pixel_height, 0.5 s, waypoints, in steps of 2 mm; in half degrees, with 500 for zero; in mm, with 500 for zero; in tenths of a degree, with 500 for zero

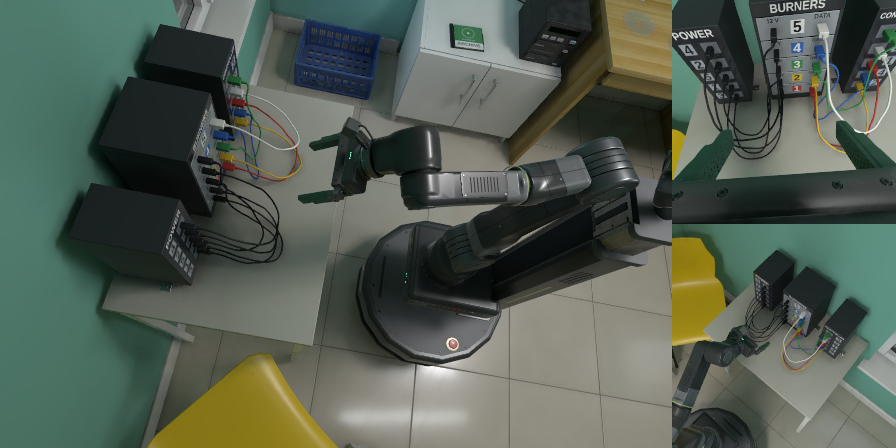R 33 720 390, -76 64 12, 16 0 99, 110. Base. Camera 1754, 11 93 36, 99 -11 0

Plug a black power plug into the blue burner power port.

R310171516 B500500500
